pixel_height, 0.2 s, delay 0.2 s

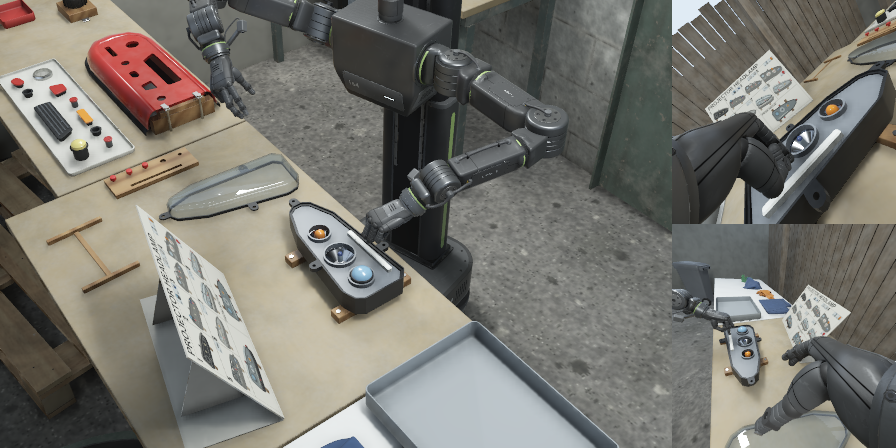R -232 1032 1574, 54 84 -8, -15 0 -99, 79, tips 13 -6 104, 20 85 106, 6 86 105, -9 34 55, -18 33 50. L 46 1208 1287, -31 95 -5, 88 31 35, 0, tips 18 -37 68, 14 -41 105, 5 -37 62, -8 -33 56, -19 -32 51. Base. Camera 1311, -2 67 74, 100 3 0

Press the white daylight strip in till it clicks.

R246101278500500500501t500500500i500500500m500500500r500500500l500500500 L370247077500500501500t500501500i500501500m500500500r500500501l500500500 B500500500
